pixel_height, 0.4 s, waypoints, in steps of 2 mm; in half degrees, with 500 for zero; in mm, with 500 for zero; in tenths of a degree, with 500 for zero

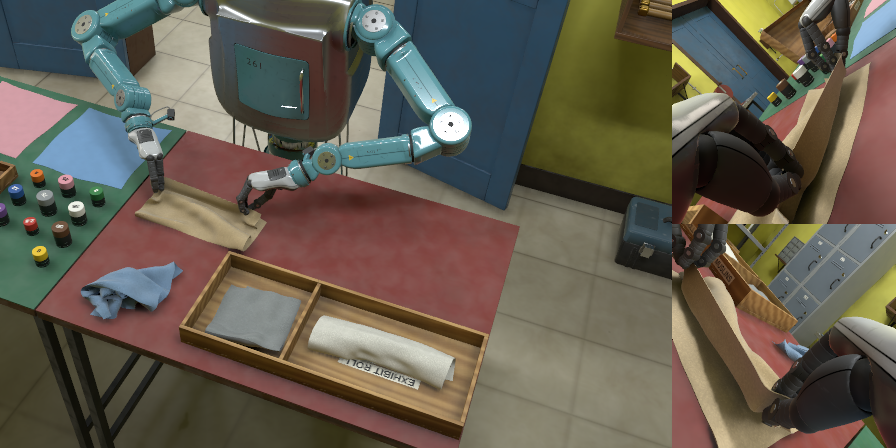R -349 1228 1338, 16 89 -42, 30 -45 -84, 0, tips 13 39 126, 19 49 125, 5 49 126. L -129 1226 1274, -41 91 -11, 87 42 24, 0, tips 15 -46 121, 21 -53 124, 4 -55 124. Base. Camera 2025, 4 70 71, 100 -6 0

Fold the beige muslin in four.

R153181413503502496501t503521492i500489496m500493497 L244203416503500501500t502493497i499507497m500503499 B500500500
